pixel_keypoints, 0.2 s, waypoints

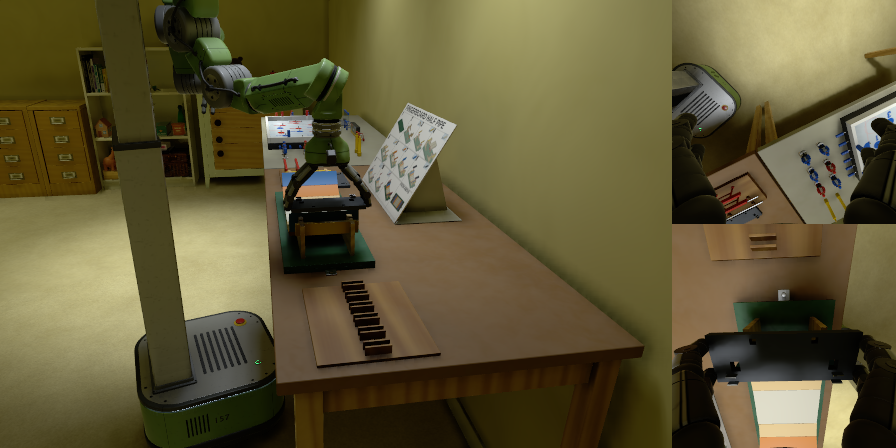R -19 -44 1025, 0 93 37, -99 6 -14, 126, tips 19 -86 139, 18 86 139, -18 86 139, -18 -86 139. L -442 -452 1818, 1 85 53, 28 -51 81, 126, tips 19 96 131, 18 -96 132, -18 -96 133, -18 96 133. Base. Camera 1259, 0 -93 -37

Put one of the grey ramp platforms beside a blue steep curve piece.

R491388500524467500458472500t500509504i500486506m500491504r500509505 L381277500394315500376333500t500500500i500500500m500500500r500500500 B495506500
